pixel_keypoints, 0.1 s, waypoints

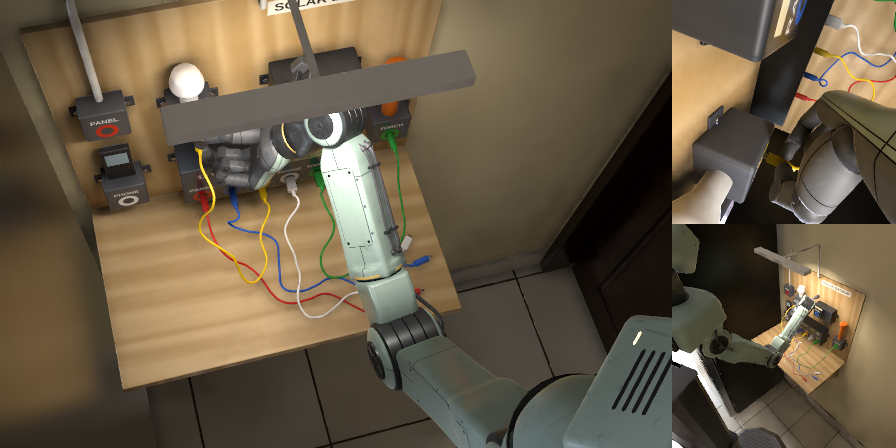R -218 -116 1388, -100 -1 10, 8 42 90, 0, tips 22 42 129, 25 66 131, 8 54 75, -13 52 67. Base. Camera 2405, 7 -43 -90

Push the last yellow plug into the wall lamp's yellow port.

R435384502357377500361389503t504525485i505477483m500500501r500499500 B500500500
